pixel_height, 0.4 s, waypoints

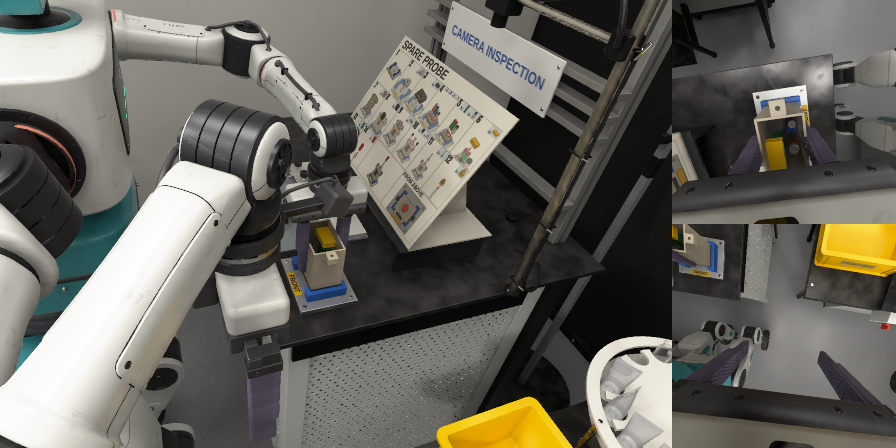R -53 429 283, 0 100 0, 36 0 -93, 128. L 27 594 624, 0 100 0, -94 0 -34, 57. Base. Camera 653, 6 63 78, 100 -9 0

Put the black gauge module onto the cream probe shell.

R246366224 L319259060500500499515 B500500500
